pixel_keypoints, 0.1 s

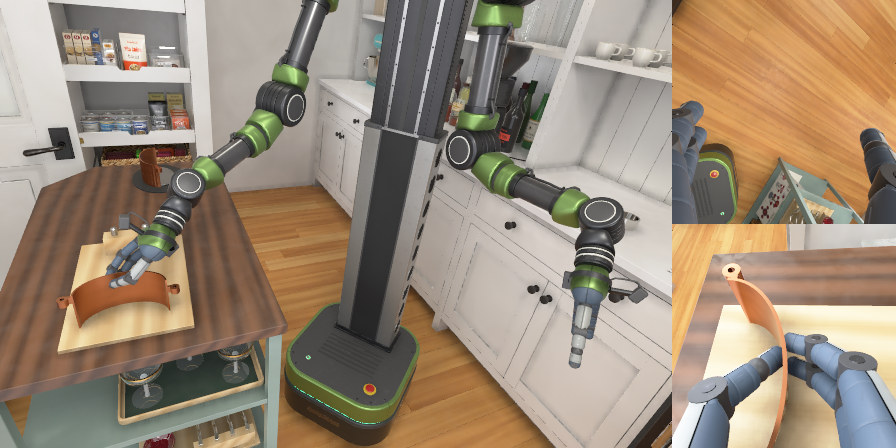R -453 116 818, -71 70 -1, -48 -48 73, 0, tips 0 -6 144, 12 7 146, -12 7 146. L 457 225 746, -5 98 19, -58 12 -80, 126, tips 0 75 145, 12 -74 147, -12 -74 147. Base. Camera 629, 10 -86 -50

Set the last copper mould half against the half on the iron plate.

R322518492280583496280574496t500527482i500478487m500476487 L751586500 B500500500
